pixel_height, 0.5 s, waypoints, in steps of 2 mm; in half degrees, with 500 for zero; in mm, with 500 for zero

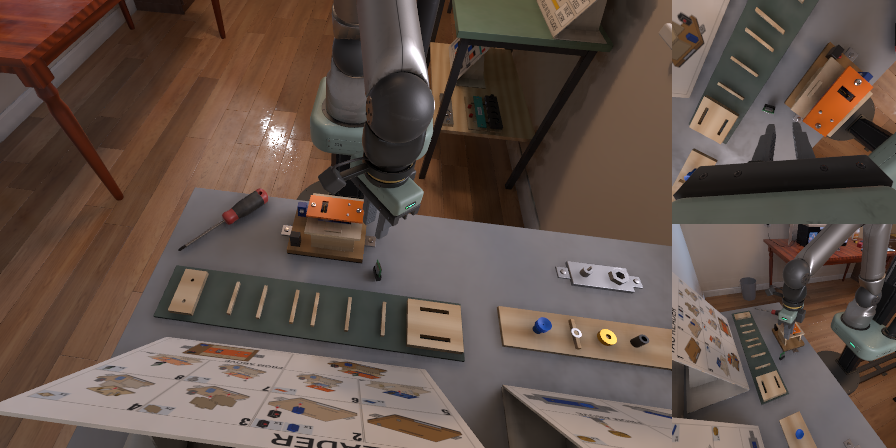R 80 478 355, 0 100 0, -54 0 84, 24. Camera 1359, 2 80 59, 100 -3 0

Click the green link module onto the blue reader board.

R381235437500411499500
